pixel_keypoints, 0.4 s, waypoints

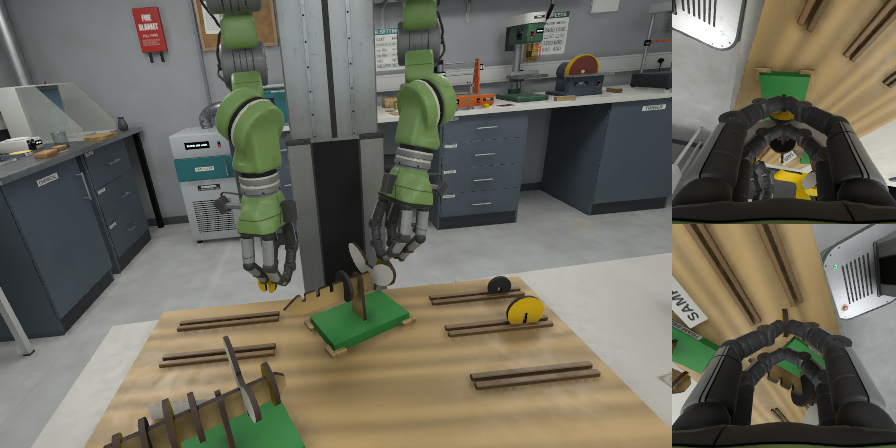R -102 87 638, 8 92 39, 34 -39 86, 0, tips 19 -5 146, 18 10 147, -18 5 145, -18 -5 145. L 97 49 664, -18 96 23, 50 29 -81, 0, tips 18 6 146, 18 -7 146, -18 -7 146, -18 6 146. Base. Camera 442, -8 -92 -39

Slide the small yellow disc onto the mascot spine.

R440462429447575435455566432t500525484i500462474m500468477r500532477 L570440501t500498498i500504499m500504499r500497499 B500500500
